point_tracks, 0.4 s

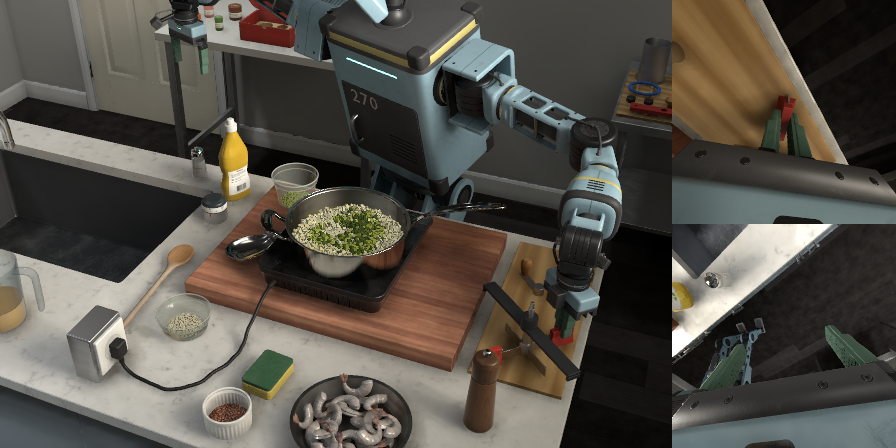R -399 -442 2233, 0 82 57, -70 -40 59, 110. L 458 212 1641, 0 82 57, 38 53 -76, 11. Base. Camera 1152, 0 -82 -57
0: (185.3, 20.2, 2.165)
1: (204.4, 69.2, 2.195)
2: (176.0, 55.7, 2.272)
10: (571.9, 281.4, 1.573)
11: (566.5, 332.7, 1.629)
12: (557.5, 323.1, 1.653)
base: (0.000, 0.000, 0.000)

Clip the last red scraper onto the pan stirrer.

0: (185.3, 20.3, 2.166)
1: (204.3, 69.3, 2.196)
2: (176.0, 55.8, 2.272)
10: (572.3, 281.5, 1.573)
11: (564.8, 331.1, 1.633)
12: (558.9, 324.9, 1.648)
